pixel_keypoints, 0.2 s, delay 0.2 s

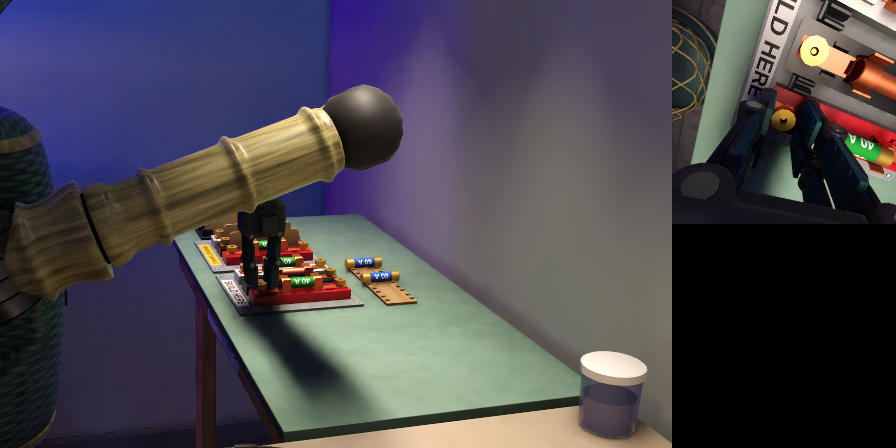R -143 99 1782, -3 97 26, 91 -8 40, 26. Base. Camera 621, 3 -97 -26

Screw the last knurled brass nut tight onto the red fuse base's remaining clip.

R425486500420581495429572505 B500500500
